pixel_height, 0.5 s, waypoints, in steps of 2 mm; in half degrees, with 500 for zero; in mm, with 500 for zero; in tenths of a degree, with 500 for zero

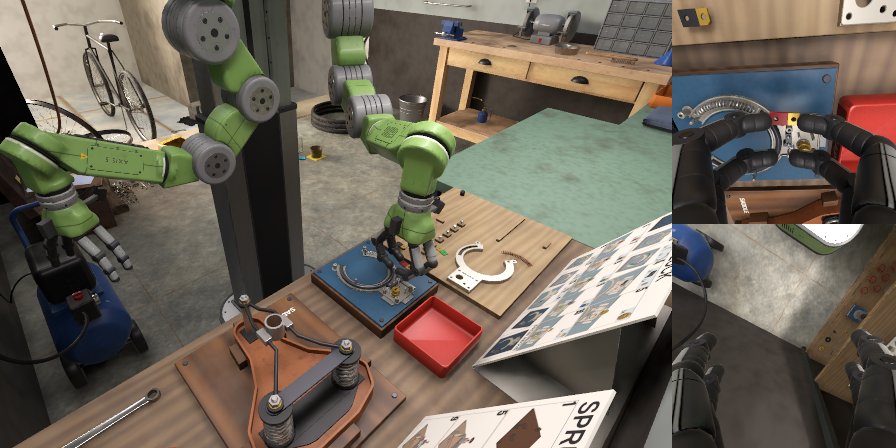R -502 520 583, 0 100 0, 96 0 -28, 126, tips 18 -74 147, 18 74 147, -18 74 147, -18 -74 147. L 133 504 555, -7 100 -4, 62 1 -79, 21, tips 18 18 131, 18 -18 131, -18 -13 128, -18 13 128. Base. Camera 1365, 1 58 82, 100 -1 0

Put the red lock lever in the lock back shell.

R090262422 L395288426498491500485t500497499i500505497m500500501r500500501 B500500500
